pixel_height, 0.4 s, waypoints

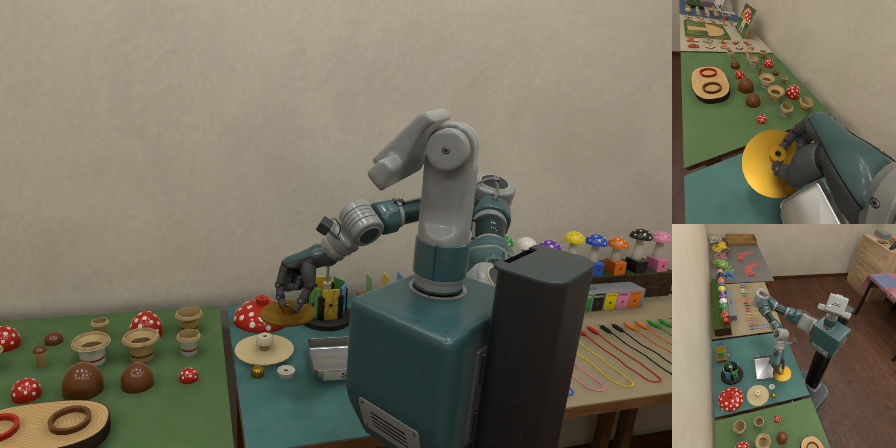R -73 460 956, -21 93 -31, -85 -1 53, 9, tips 16 30 124, 16 64 125, 7 45 63, -10 43 56, -22 42 51. Base. Camera 653, 1 29 96, 100 -5 0

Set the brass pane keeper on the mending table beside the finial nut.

R273361079499505500491t502516495i502484495m500500500r500500500l500500500 B500500500
